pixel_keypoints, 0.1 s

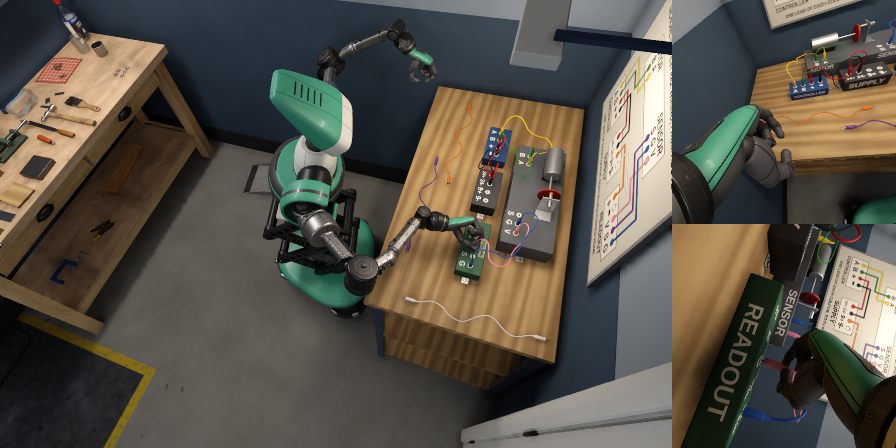R 489 68 1364, 62 77 -10, 78 -61 15, 0, tips 15 38 105, 19 54 108, 7 45 63, -10 43 56, -22 42 51. L 335 -548 1566, 7 76 65, -100 0 10, 9, tips 17 -30 107, 18 -64 108, 6 -43 75, -10 -40 66, -22 -39 60. Base. Camera 1347, -11 -49 -86

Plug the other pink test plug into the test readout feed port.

R618491508639534510643529510t504510495i502490495m500500500r500500500l501500501 L587242500583289500587289500t500500500i500500500m500500500r500500499l501500500 B500500500
